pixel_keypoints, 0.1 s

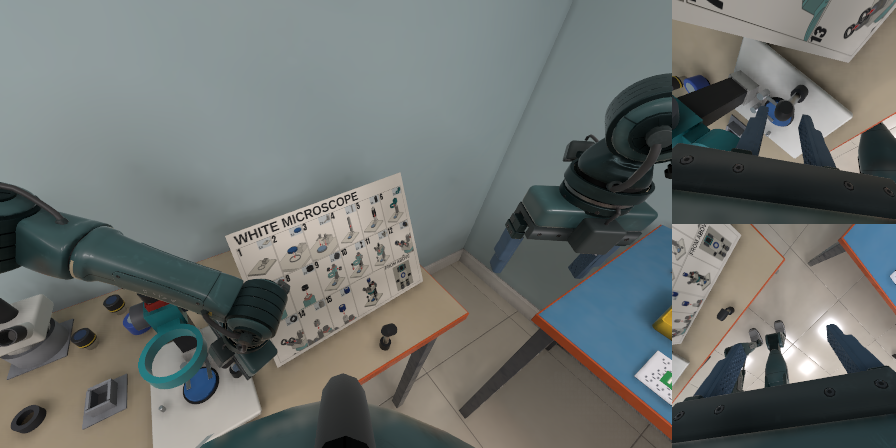R 284 58 385, 2 72 70, 99 6 -9, 97. L -186 231 490, -42 59 69, 66 72 -22, 38. Base. Camera 611, 0 -75 -66

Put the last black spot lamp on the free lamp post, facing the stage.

R702501551625571570704590540 L406635418405697429385655435
